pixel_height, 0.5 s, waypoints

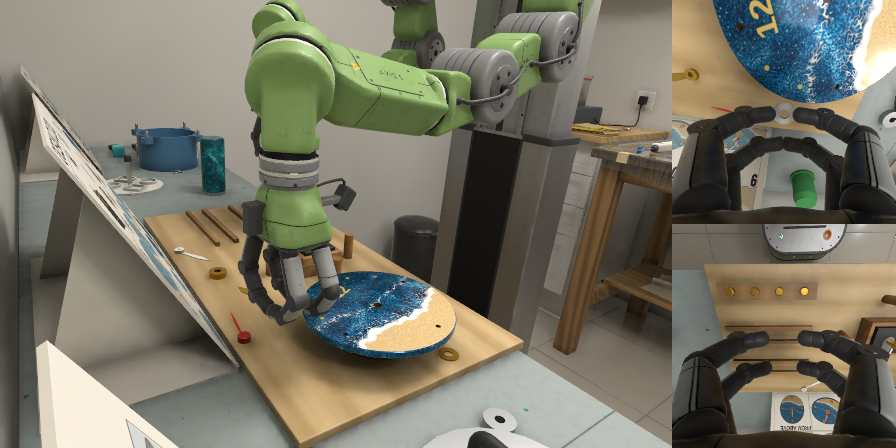R -103 205 873, 0 100 0, 56 0 -83, 27, tips 18 -22 131, 18 21 131, -18 21 131, -18 -21 131. L -42 270 439, -1 100 -1, 65 0 -76, 16, tips 18 16 130, 18 -16 131, -18 -6 130, -18 6 130. Base. Camera 340, 2 35 94, 100 -6 0

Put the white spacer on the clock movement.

R276164135500500500499t500500500i500500500m500500500r500500500 L298269094501421500485t500496498i500507497m500505498r500495498 B499500500
